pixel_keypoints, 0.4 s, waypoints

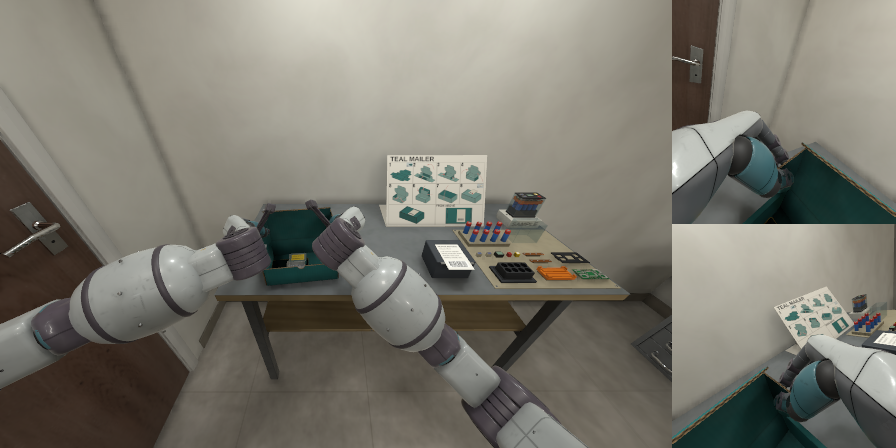R -5 3 709, -42 14 90, 79 -43 43, 0, tips 23 48 153, 30 68 155, 5 63 153. L -228 20 684, 23 9 97, 92 31 -25, 0, tips 23 -47 153, 29 -67 155, 6 -63 154. Base. Head 0 34. Camera 558, 0 -83 -56

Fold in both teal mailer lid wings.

R512510493492512497497508495t499514495i499486495m501498499 L405523497432519500426516498t501485495i500512496m501504498 B500500500 E499500
